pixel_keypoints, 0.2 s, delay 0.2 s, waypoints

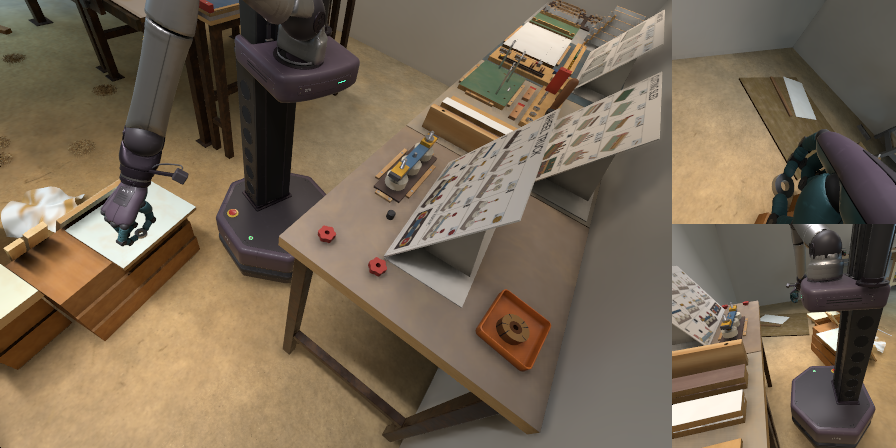R -469 27 780, -17 60 78, -36 70 -62, 11, tips 18 28 107, 18 64 108, 6 45 65, -10 43 57, -22 41 53. Base. Camera 1412, 17 -60 -78

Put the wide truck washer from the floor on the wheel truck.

R283454469305500468299509477t500502499i501494497m500499501r500500500l500500500 B500500500
